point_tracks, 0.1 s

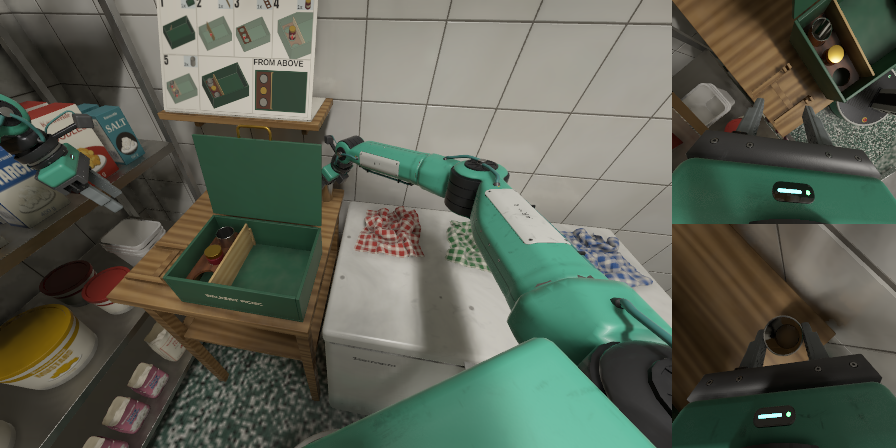R -36 -148 924, -39 35 85, 70 -49 52, 49. L -509 -58 572, 28 55 78, 56 57 -60, 56. Base. Head -20 43. Camera 592, 0 -73 -69
0: (338.1, 165.0, 0.822)
1: (318.3, 186.9, 0.906)
2: (331.8, 179.2, 0.942)
10: (51.5, 157.8, 0.478)
11: (113.3, 206.3, 0.549)
12: (112.5, 189.4, 0.595)
base: (0.000, 0.000, 0.000)
head: (-0.352, 0.751)

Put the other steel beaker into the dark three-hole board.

0: (338.2, 163.8, 0.819)
1: (318.8, 185.5, 0.904)
2: (331.5, 178.3, 0.938)
10: (51.5, 157.8, 0.478)
11: (113.3, 206.3, 0.549)
12: (112.4, 189.4, 0.595)
